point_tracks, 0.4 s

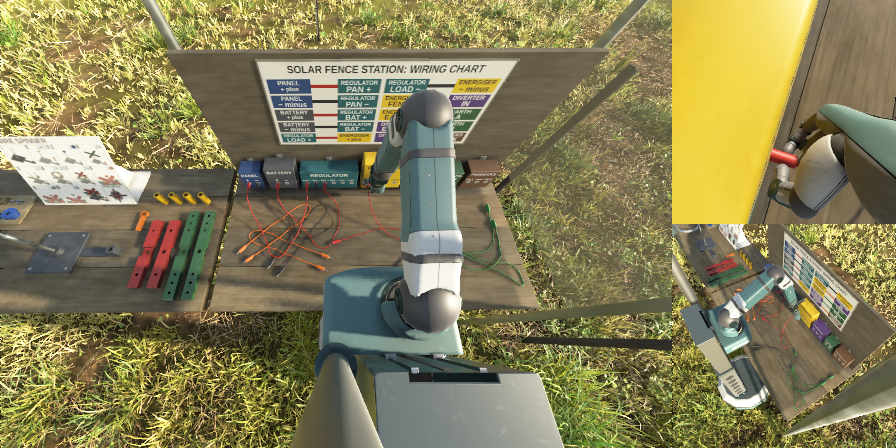R 133 -169 1011, -56 -8 82, 73 42 54, 4, tips 16 34 106, 18 60 107, 6 46 62. Base. Head 0 64. Camera 899, 0 -44 -90
0: (384.2, 183.7, 0.912)
1: (362.7, 184.2, 1.005)
2: (366.2, 186.9, 1.017)
3: (0.016, 0.034, 0.106)
4: (0.018, 0.060, 0.107)
5: (0.006, 0.046, 0.062)
base: (0.000, 0.000, 0.000)
head: (0.001, 1.116)

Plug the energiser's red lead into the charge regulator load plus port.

0: (389.6, 182.5, 0.872)
1: (366.0, 182.2, 0.962)
2: (371.4, 186.5, 0.981)
3: (0.017, 0.025, 0.106)
4: (0.018, 0.068, 0.108)
5: (0.006, 0.043, 0.072)
